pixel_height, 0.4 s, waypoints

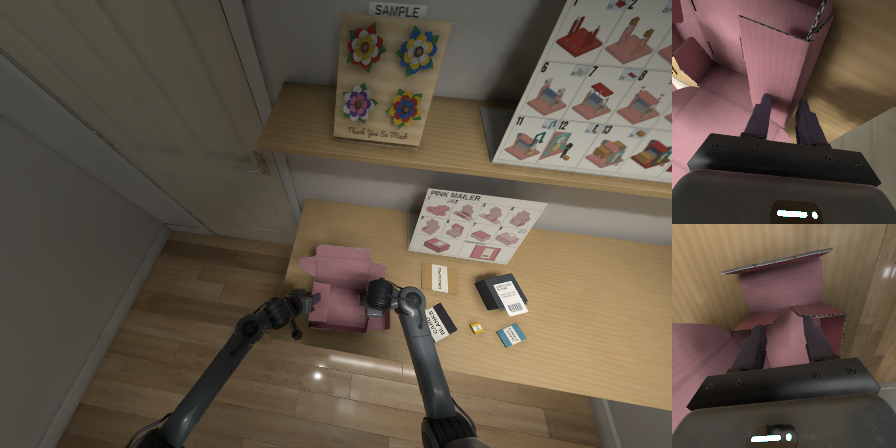R 120 842 104, 0 100 0, -9 0 -100, 52. L -87 862 136, 38 85 36, -93 35 13, 36. Base. Head 0 63. Camera 945, 0 89 45, 100 0 0

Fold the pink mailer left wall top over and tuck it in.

R368304096500500500537 L312296080500500501499
